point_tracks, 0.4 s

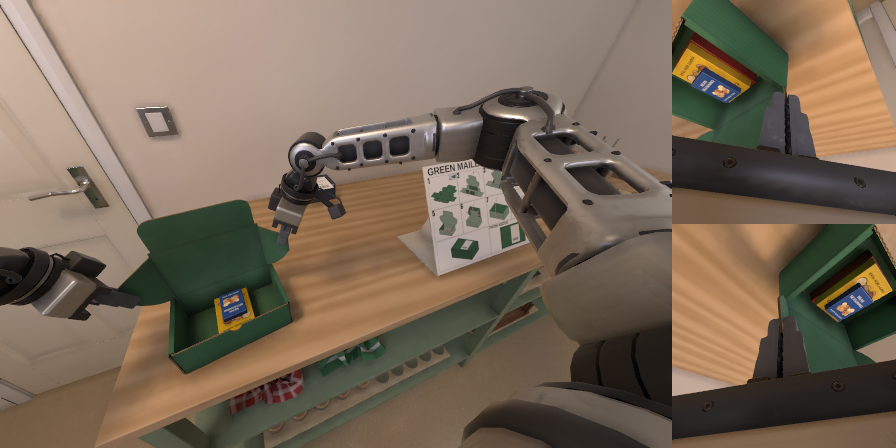R -119 32 503, -36 72 59, -8 61 -79, 2. L -369 135 397, 17 50 85, -89 -29 34, 2. Base. Head -29 35. Camera 484, 0 -81 -58
0: (295.8, 194.7, 0.431)
1: (283.4, 234.0, 0.511)
2: (280.7, 240.5, 0.494)
10: (39.2, 279.7, 0.295)
11: (122.9, 296.5, 0.401)
12: (130.1, 301.6, 0.393)
base: (0.000, 0.000, 0.000)
head: (-0.500, 0.619)

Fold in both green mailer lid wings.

0: (282.7, 215.3, 0.387)
1: (278.5, 245.9, 0.485)
2: (271.1, 251.2, 0.472)
10: (79.4, 295.4, 0.284)
11: (138.3, 305.1, 0.391)
12: (150.7, 304.3, 0.393)
